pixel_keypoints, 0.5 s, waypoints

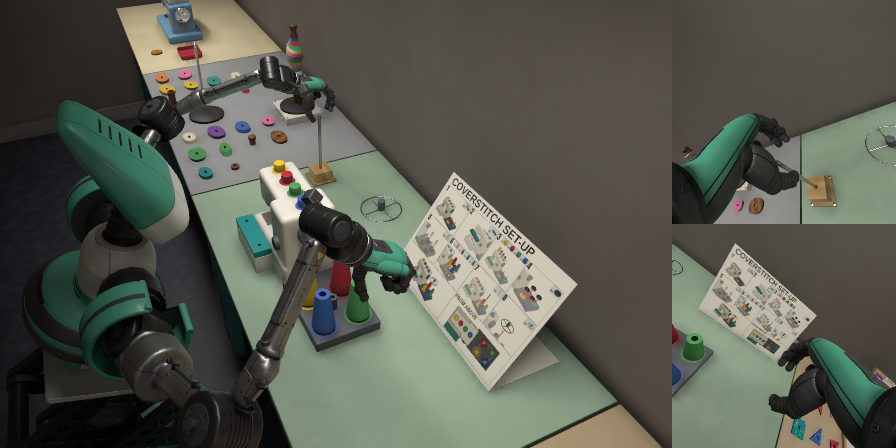R 77 114 943, 1 77 64, 91 -27 31, 45, tips 15 17 124, 24 77 126, 6 77 125, -10 41 66, -21 40 59. L -43 -319 1549, 20 63 75, -71 62 -34, 45, tips 15 -17 124, 24 -77 125, 6 -77 125, -10 -40 66, -22 -39 60. Base. Camera 1008, 0 -77 -63

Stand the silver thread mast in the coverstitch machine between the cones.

R546519500t500500500i500500500m500500500r500500500l500500500 L471271535473331534489309536t500500500i500500500m500500500r500500500l501501500 B500500500
